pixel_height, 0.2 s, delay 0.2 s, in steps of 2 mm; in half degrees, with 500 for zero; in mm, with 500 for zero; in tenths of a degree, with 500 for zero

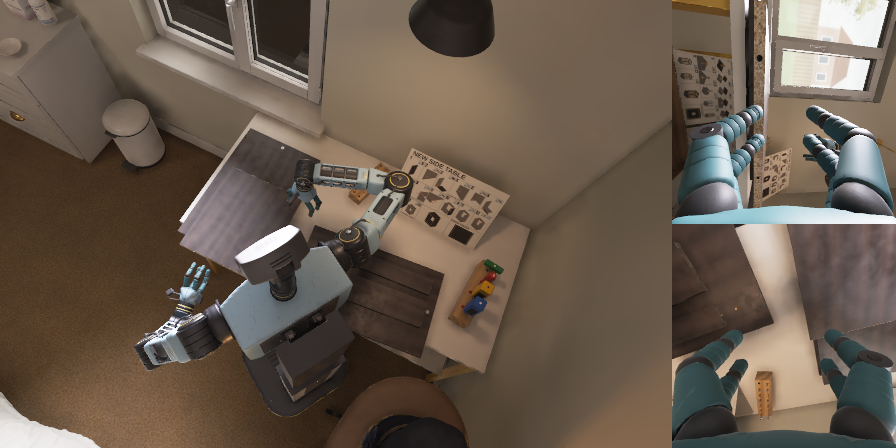R -1 1464 728, 0 100 0, -76 0 64, 85, tips 19 -50 131, 19 50 131, -19 50 131, -19 -51 131. L -385 1639 512, 28 -10 96, -10 -99 -7, 45, tips 19 31 131, 19 -30 131, -19 -31 131, -19 30 131. Base. Camera 2448, 7 91 40, 100 -8 0

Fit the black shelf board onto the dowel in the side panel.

R303202492500500500499t500500500i500500500m500500500r500500500 L209273388493517512501t500500500i500500500m500500500r500500500 B500500500
